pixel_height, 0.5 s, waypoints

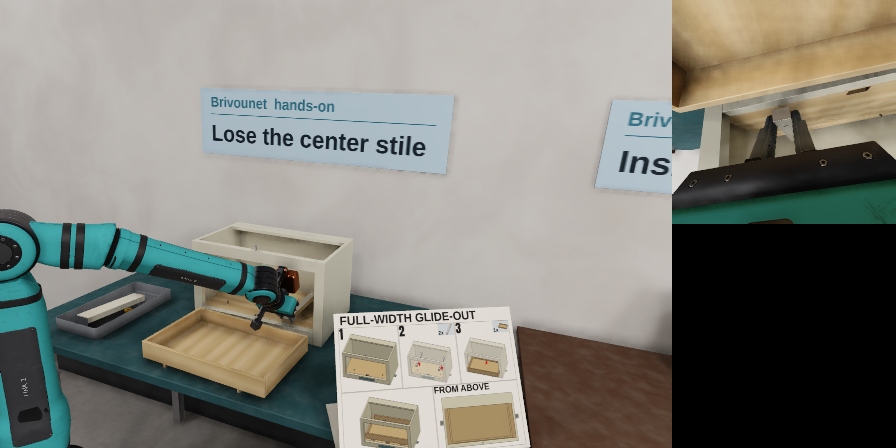R -122 611 1169, 24 73 64, -93 0 36, 22. Base. Camera 687, 1 26 97, 100 -4 0

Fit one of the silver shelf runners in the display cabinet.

R291314077501499500478 B500500500
